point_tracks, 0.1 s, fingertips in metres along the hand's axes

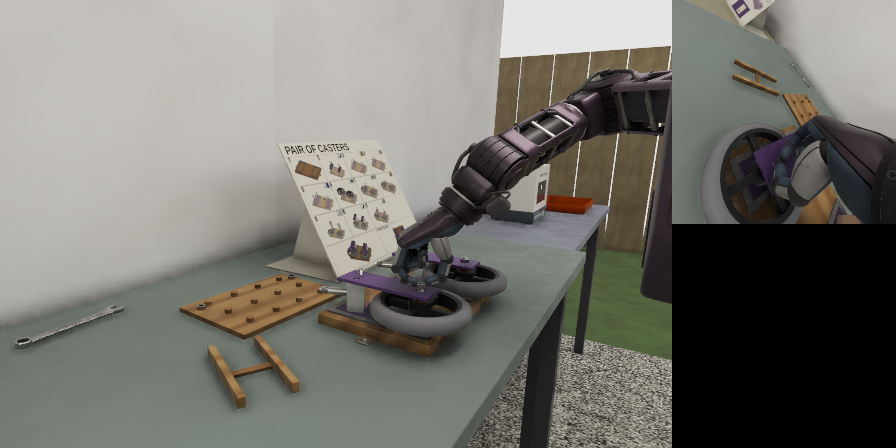R 121 91 675, 0 98 20, -99 -3 13, 3, tips 14 26 90, 15 47 92, 6 37 53, -9 35 48, -18 34 44. Base. Camera 307, 1 -98 -21
0: (421.6, 203.7, 0.650)
1: (426.3, 285.8, 0.673)
2: (409.9, 285.0, 0.676)
3 thumb: (0.014, 0.026, 0.090)
4 index: (0.015, 0.047, 0.092)
5 middle: (0.006, 0.037, 0.053)
6 ring: (-0.009, 0.035, 0.048)
7 little: (-0.018, 0.034, 0.044)
base: (0.000, 0.000, 0.000)

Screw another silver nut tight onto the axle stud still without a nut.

0: (422.6, 204.7, 0.650)
1: (425.5, 287.6, 0.670)
2: (412.7, 284.9, 0.681)
3 thumb: (0.015, 0.032, 0.087)
4 index: (0.016, 0.039, 0.088)
6 ring: (-0.009, 0.035, 0.047)
7 little: (-0.018, 0.034, 0.043)
